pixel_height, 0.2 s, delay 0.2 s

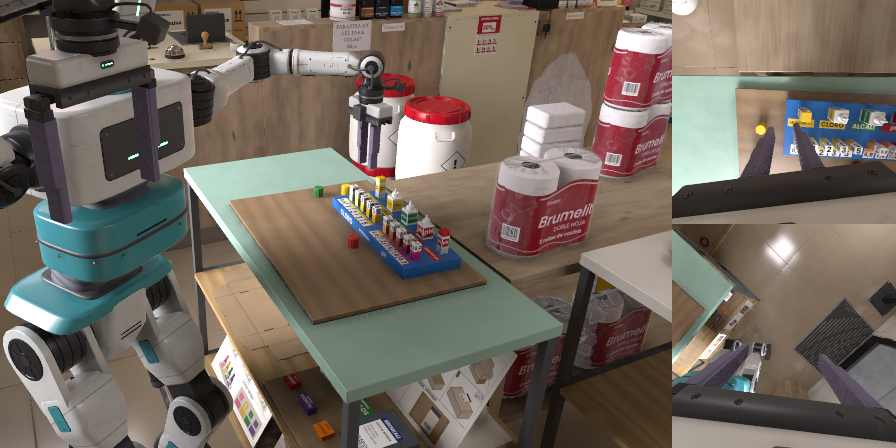R -258 330 720, 0 100 0, -49 0 -87, 128. L 105 659 1667, 0 100 -1, 57 0 -82, 34. Base. Camera 788, 1 45 89, 100 -3 0

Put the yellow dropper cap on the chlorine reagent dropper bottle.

R107188457 L347172078500466501506 B500500500
